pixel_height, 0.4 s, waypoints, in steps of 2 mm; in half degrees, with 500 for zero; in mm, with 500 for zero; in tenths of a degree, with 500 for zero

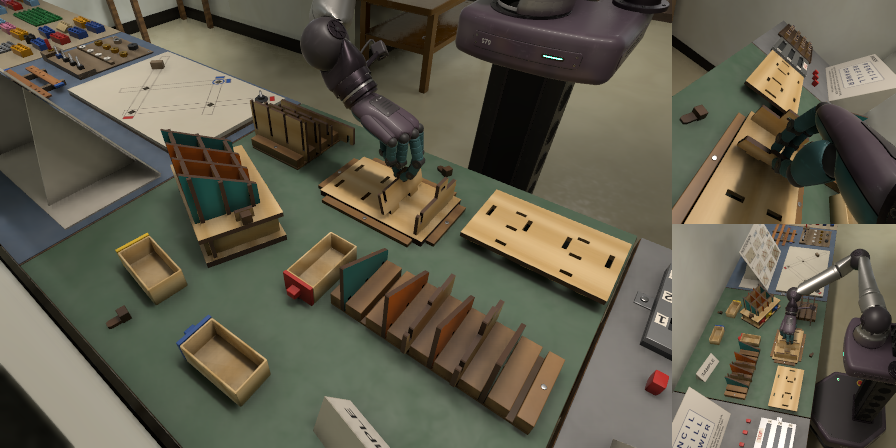R 103 433 579, 14 98 -13, 76 -20 -62, 1, tips 15 38 124, 24 55 125, 7 55 125, -11 43 56, -22 42 51. Base. Camera 1277, -2 69 72, 100 2 0

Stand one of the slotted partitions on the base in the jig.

R407172422508500511499t502515494i498494498m499492496r500500500l501500501 B500500500
